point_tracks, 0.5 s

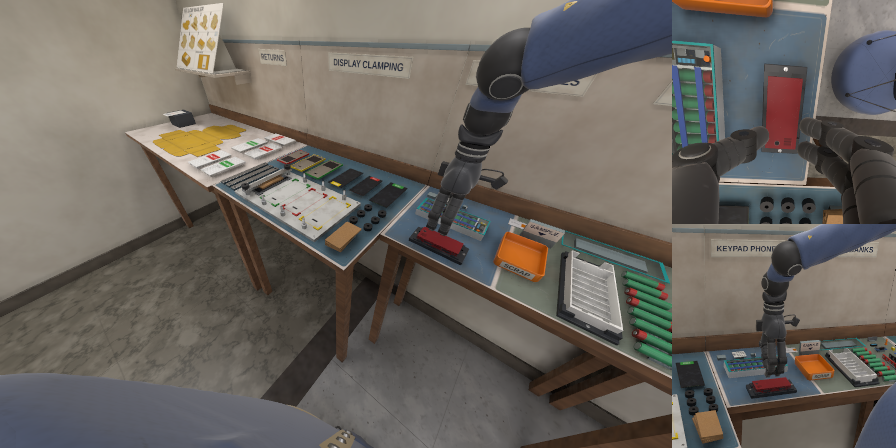R 284 -7 596, -2 77 63, -62 49 -61, 34, tips 0 -29 176, 15 27 178, -15 27 178. Camera 471, 0 -76 -65
0: (458.4, 180.0, 0.520)
1: (445.1, 215.7, 0.612)
2: (438.3, 225.3, 0.579)
3: (0.000, -0.029, 0.176)
4: (0.015, 0.027, 0.178)
5: (-0.015, 0.027, 0.178)

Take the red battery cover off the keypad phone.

0: (455.5, 190.3, 0.537)
1: (443.0, 223.4, 0.629)
2: (436.2, 233.4, 0.596)
4: (0.015, 0.028, 0.178)
5: (-0.015, 0.028, 0.178)
